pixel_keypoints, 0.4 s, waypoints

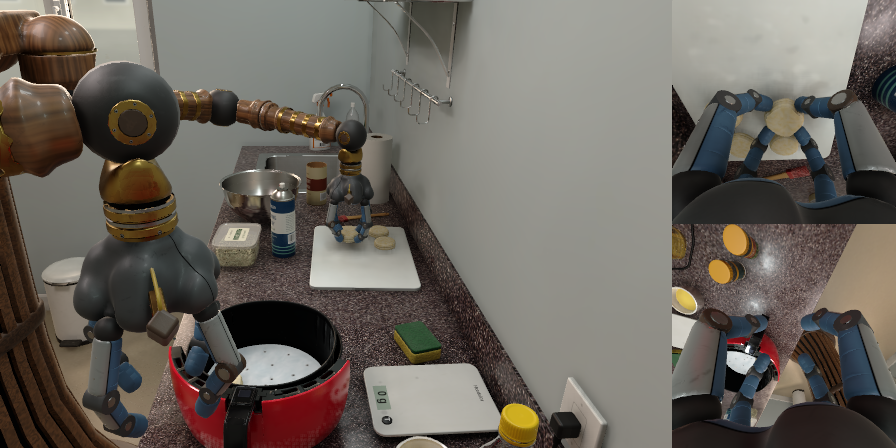R -174 169 531, -2 92 40, -93 -16 33, 72, tips 0 -45 179, 46 0 179, 0 46 178, -46 0 179. L 37 26 1468, -1 92 40, -74 26 -62, 49, tips 0 34 178, 35 0 178, 0 -34 179, -35 0 178. Base. Camera 1567, 2 -92 -40

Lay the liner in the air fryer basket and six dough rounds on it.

R316592499367761501297727498t500500500i500500500m500500500r500500500 L512426473503492476518484473t500500500i499500500m500500500r501500500 B500500500
